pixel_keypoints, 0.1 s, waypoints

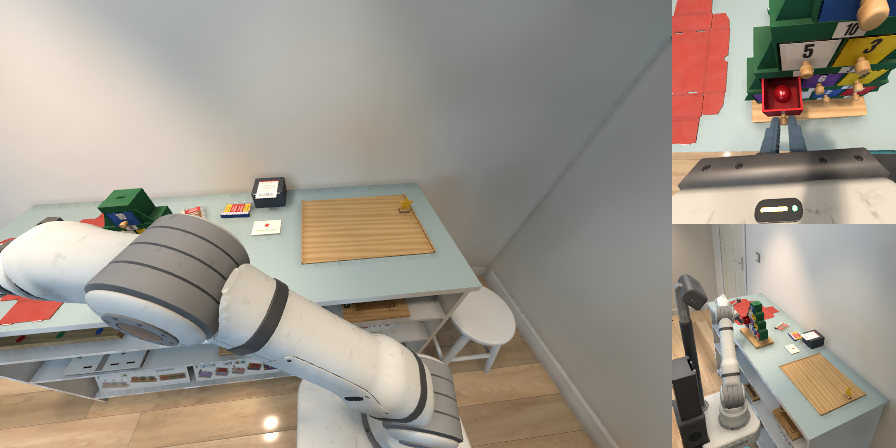R -519 116 527, -8 21 97, 99 -12 11, 11. Base. Camera 584, 0 -72 -69

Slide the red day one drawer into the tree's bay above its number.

R238545568285552555293551552 B500500500
